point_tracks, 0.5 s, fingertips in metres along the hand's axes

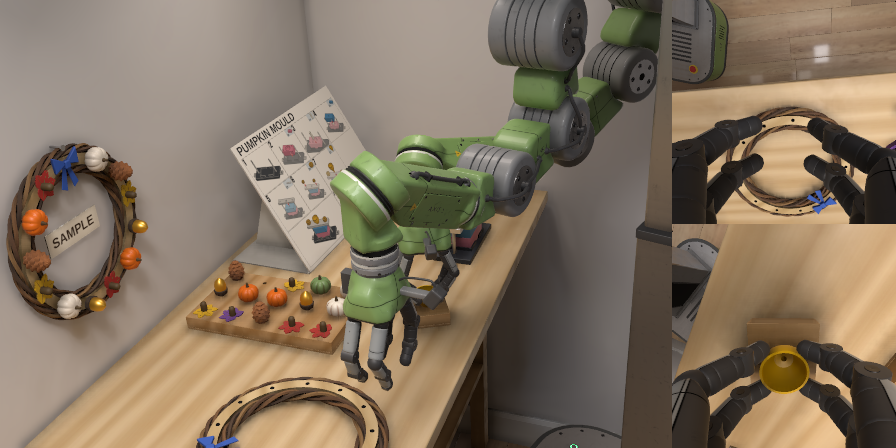R 163 121 1450, 10 89 44, -99 13 -4, 21, tips 19 -19 146, 18 19 147, -18 20 146, -18 -19 146. L 63 185 1058, 9 89 45, -51 43 -75, 37, tips 18 27 147, 18 -26 146, -18 -26 146, -18 26 146. Base. Camera 818, -9 -89 -44
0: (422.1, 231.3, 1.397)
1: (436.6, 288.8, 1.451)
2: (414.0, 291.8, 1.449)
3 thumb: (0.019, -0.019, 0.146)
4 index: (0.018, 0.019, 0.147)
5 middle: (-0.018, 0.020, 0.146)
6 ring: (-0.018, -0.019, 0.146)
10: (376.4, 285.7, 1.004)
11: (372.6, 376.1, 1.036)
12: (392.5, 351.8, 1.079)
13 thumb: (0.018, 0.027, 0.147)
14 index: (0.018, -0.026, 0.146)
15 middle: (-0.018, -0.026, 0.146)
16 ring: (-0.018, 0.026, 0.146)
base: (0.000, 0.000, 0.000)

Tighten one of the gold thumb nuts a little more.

0: (424.9, 194.9, 1.382)
1: (435.0, 254.7, 1.437)
2: (420.9, 257.0, 1.434)
3 thumb: (0.019, -0.015, 0.144)
4 index: (0.018, 0.012, 0.144)
5 middle: (-0.018, 0.015, 0.145)
6 ring: (-0.018, -0.015, 0.145)
10: (359.2, 255.7, 1.071)
11: (357.8, 342.6, 1.101)
12: (373.9, 319.0, 1.149)
13 thumb: (0.018, 0.028, 0.147)
14 index: (0.018, -0.028, 0.146)
15 middle: (-0.018, -0.028, 0.146)
16 ring: (-0.018, 0.028, 0.146)
